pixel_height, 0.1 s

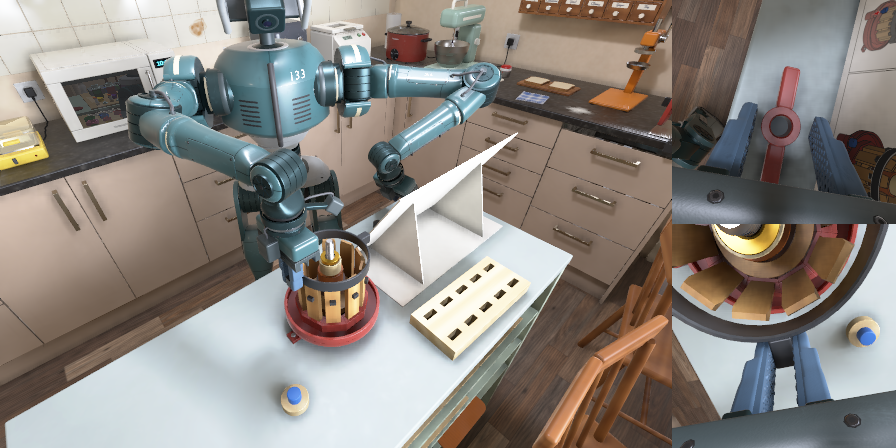R -86 451 411, -1 100 -1, 64 0 -77, 15. L 184 578 826, 36 86 35, 69 0 -72, 43. Base. Camera 617, -1 63 78, 100 2 0

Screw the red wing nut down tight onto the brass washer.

R292283152500500500485 L402204023499500500500 B500500500
